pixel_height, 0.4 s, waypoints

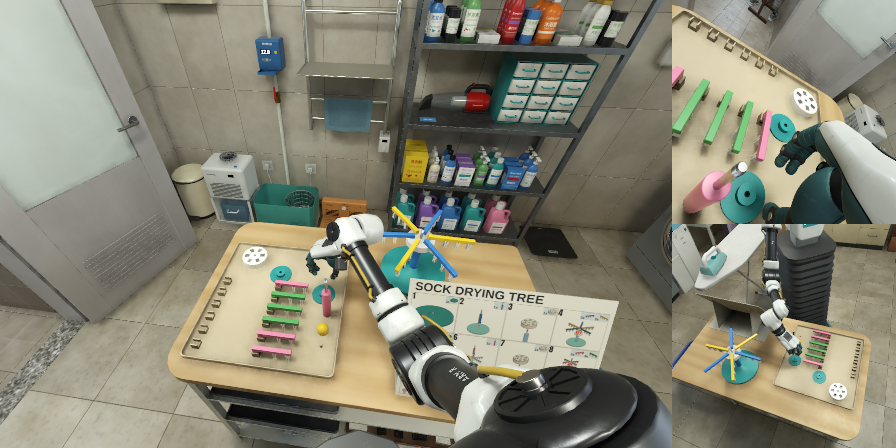R -34 676 539, 0 100 0, -92 0 39, 38, tips 15 20 124, 23 73 125, 6 73 125, -10 40 66, -22 39 60. Base. Head -30 42. Camera 790, 0 67 74, 100 0 0

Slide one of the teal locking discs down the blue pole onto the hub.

R323290023500499500501t500499500i500500500m500500500r500500500l500500500 B500500500
